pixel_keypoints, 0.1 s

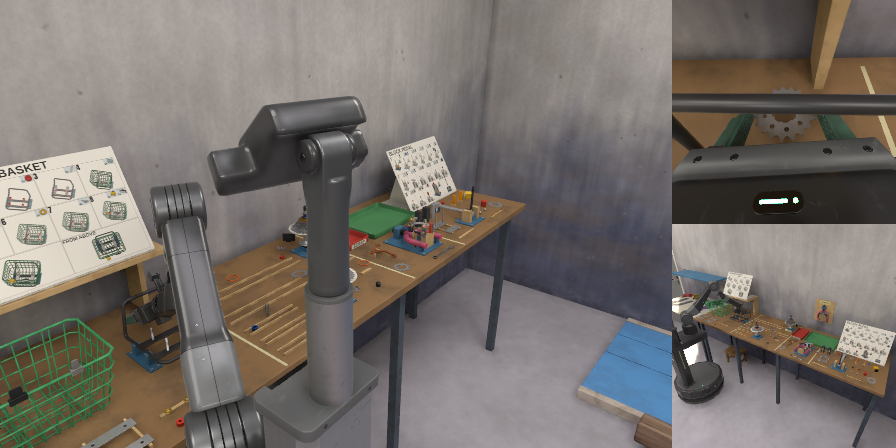R -550 253 1415, -69 28 67, 58 -34 74, 78. Base. Camera 812, -1 -93 -38

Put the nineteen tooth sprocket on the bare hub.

R331616487299639492327616487
